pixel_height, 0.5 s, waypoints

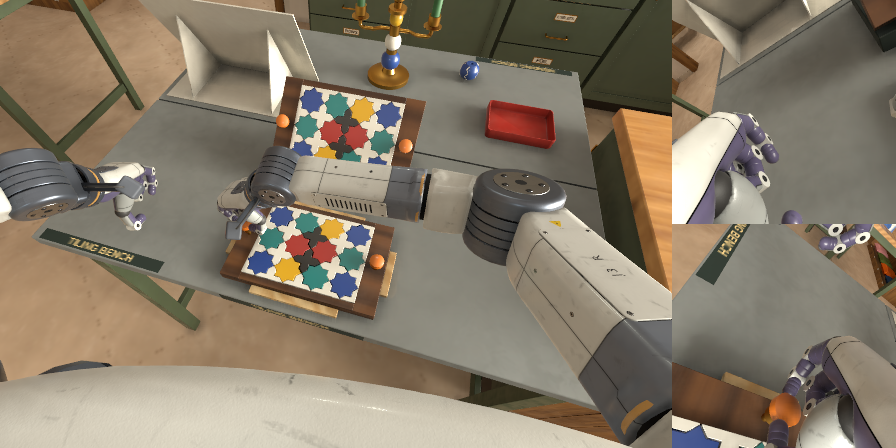R -185 579 367, 0 100 0, -88 0 47, 12, tips 18 28 107, 18 65 108, 7 45 62, -10 43 56, -22 42 51. L -355 512 365, 0 100 0, -2 0 -100, 29, tips 16 -17 107, 16 -78 108, 6 -43 74, -10 -41 66, -21 -39 60. Head 8 57. Camera 630, 0 84 54, 100 0 0

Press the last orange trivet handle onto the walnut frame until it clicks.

R246225047504500504488t501516493i503483490m500500500r500499500l501500500 L148207119500500500501t499500500i500500500m500500500r500500500l500500500
